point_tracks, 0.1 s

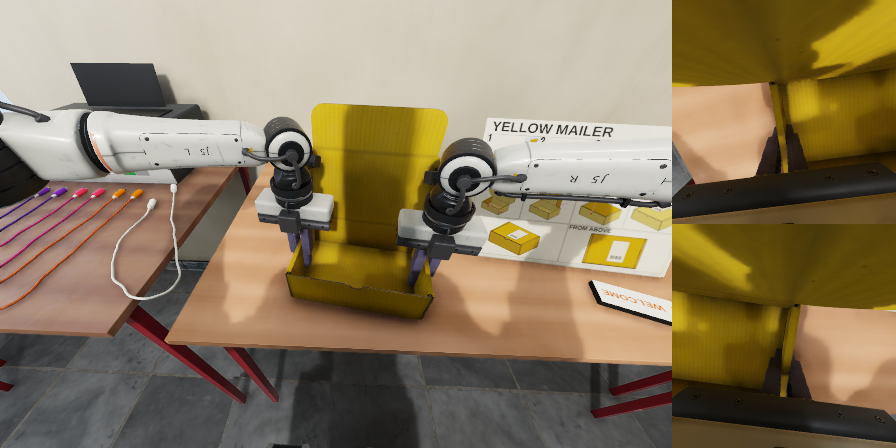R 169 117 467, 0 74 68, 98 12 -14, 9. L -71 77 494, 0 74 67, 98 13 -13, 9. Base. Camera 415, 0 -74 -67
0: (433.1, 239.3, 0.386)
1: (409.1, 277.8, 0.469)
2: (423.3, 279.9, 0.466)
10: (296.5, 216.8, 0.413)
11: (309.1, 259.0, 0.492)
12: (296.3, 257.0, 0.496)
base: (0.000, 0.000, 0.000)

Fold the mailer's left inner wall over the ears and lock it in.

0: (432.2, 238.9, 0.388)
1: (409.6, 277.9, 0.470)
2: (421.6, 279.7, 0.467)
10: (297.5, 224.8, 0.427)
11: (309.5, 264.7, 0.506)
12: (297.5, 262.9, 0.510)
